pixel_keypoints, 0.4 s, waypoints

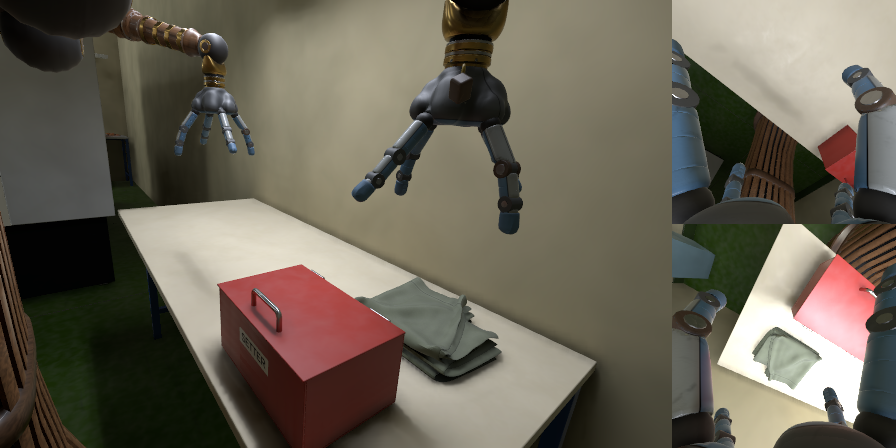R 162 -35 500, -6 96 28, -42 -28 86, 195, tips 0 -110 179, 144 0 159, 0 110 179, -145 0 158. L -368 -228 1040, -6 96 29, 81 -12 57, 195, tips 0 110 179, 146 0 158, 0 -110 179, -145 0 159. Base. Camera 496, 6 -96 -28

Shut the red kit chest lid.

R620338497t500499500i503500497m500499500r500500500 L379328500t500499500i500500499m500500500r497500497 B500500500
